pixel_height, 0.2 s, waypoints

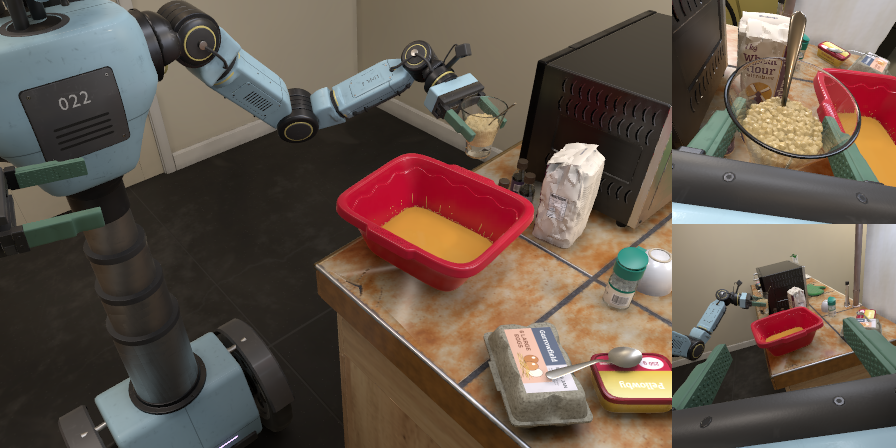R -299 353 510, 88 9 47, 47 -3 -88, 110. L 270 553 973, 53 34 -78, -83 0 -57, 76. Camera 716, -3 63 78, 100 4 0

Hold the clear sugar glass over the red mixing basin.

R084190362 L481117189500518499496
